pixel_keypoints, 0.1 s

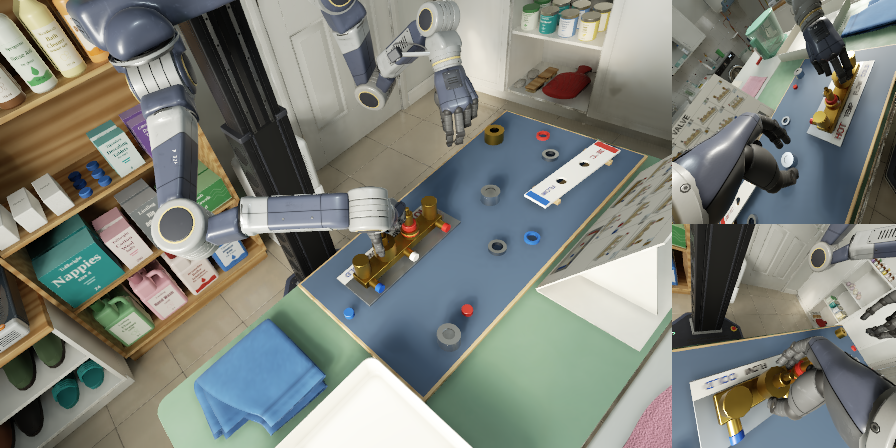R 99 31 900, 22 67 71, 15 -75 65, 53, tips 15 13 124, 24 81 126, 7 80 126, -10 40 66, -22 39 59. L 254 -202 937, 22 67 71, -10 -71 70, 38, tips 15 -20 124, 24 -73 125, 6 -74 125, -10 -41 66, -21 -39 59. Base. Camera 780, -22 -66 -71

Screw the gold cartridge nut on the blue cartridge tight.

R537460500553539495539501504t500500500i500500500m500501500r500500500l500500500 L610291500608353500616375500t500501500i500500500m500499500r500500500l500500501
